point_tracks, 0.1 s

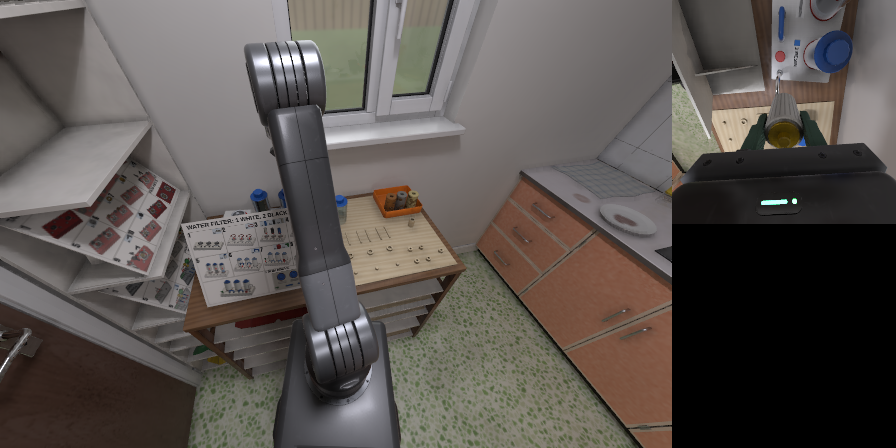R -109 -143 850, 1 69 72, -23 -70 67, 45. Base. Camera 777, 0 -69 -72
0: (301.6, 154.4, 0.763)
1: (306.6, 189.4, 0.828)
2: (304.0, 178.9, 0.872)
base: (0.000, 0.000, 0.000)

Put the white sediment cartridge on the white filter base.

0: (286.9, 150.3, 0.773)
1: (292.6, 184.4, 0.841)
2: (291.0, 175.8, 0.878)
